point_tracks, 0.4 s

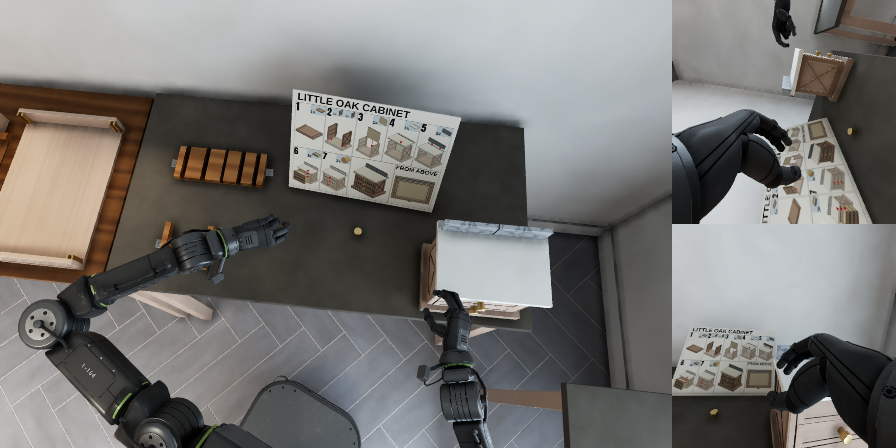R 206 168 950, -39 -42 82, 53 -83 -18, 31, tips 12 17 104, 20 61 105, 5 61 105, -8 33 55, -18 33 50. L -136 8 1020, 34 -34 88, -93 1 36, 28, tips 13 -19 104, 20 -59 105, 5 -60 106, -8 -34 55, -18 -33 50. Base. Camera 2087, 1 -33 -94
0: (468.1, 338.5, 0.851)
1: (425.4, 312.2, 0.954)
2: (439.1, 292.9, 0.945)
3: (0.012, 0.017, 0.104)
4: (0.020, 0.061, 0.105)
5: (0.005, 0.061, 0.105)
6: (-0.008, 0.033, 0.055)
7: (-0.018, 0.033, 0.050)
10: (248.5, 247.4, 0.915)
11: (266.0, 226.8, 1.029)
12: (284.7, 226.7, 1.011)
13: (0.013, -0.019, 0.104)
14: (0.020, -0.059, 0.105)
15: (0.005, -0.060, 0.106)
16: (-0.008, -0.034, 0.055)
17: (-0.018, -0.033, 0.050)
base: (0.000, 0.000, 0.000)

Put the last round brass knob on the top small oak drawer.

0: (467.8, 337.4, 0.853)
1: (425.0, 311.4, 0.955)
2: (438.5, 292.1, 0.946)
4: (0.020, 0.062, 0.105)
6: (-0.008, 0.034, 0.055)
7: (-0.017, 0.033, 0.049)
10: (248.6, 246.7, 0.916)
11: (266.1, 226.2, 1.030)
12: (284.7, 226.1, 1.013)
13: (0.013, -0.018, 0.104)
15: (0.005, -0.061, 0.106)
16: (-0.008, -0.035, 0.055)
17: (-0.018, -0.033, 0.049)
base: (0.044, 0.055, -0.002)
